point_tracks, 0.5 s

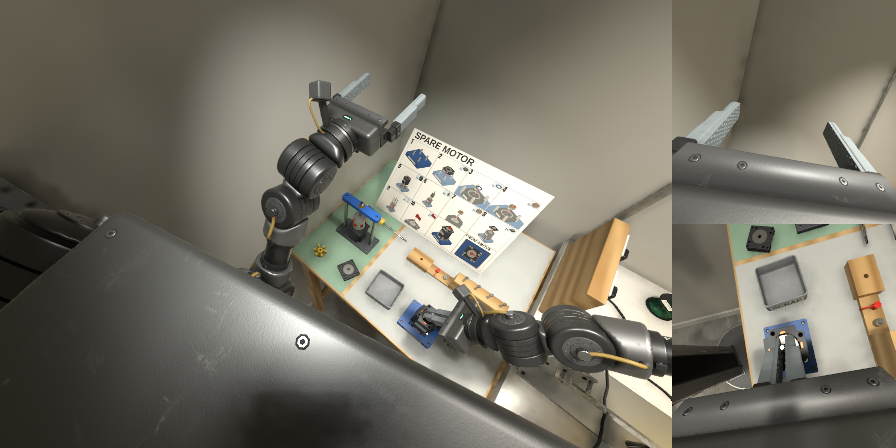R 244 234 636, -40 14 91, 68 -62 39, 6. L 96 -235 442, 68 -70 20, 71 56 -44, 110. Base. Camera 770, 0 -53 -85
0: (472.5, 325.2, 0.527)
1: (427.7, 318.2, 0.631)
2: (432.9, 310.5, 0.641)
10: (343.4, 133.6, 0.418)
11: (420.1, 103.6, 0.414)
12: (361.3, 79.8, 0.471)
base: (0.000, 0.000, 0.000)

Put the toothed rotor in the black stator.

0: (472.1, 325.1, 0.528)
1: (426.0, 320.2, 0.629)
2: (433.9, 308.6, 0.644)
10: (343.2, 133.6, 0.418)
11: (419.8, 103.6, 0.414)
12: (361.1, 79.8, 0.471)
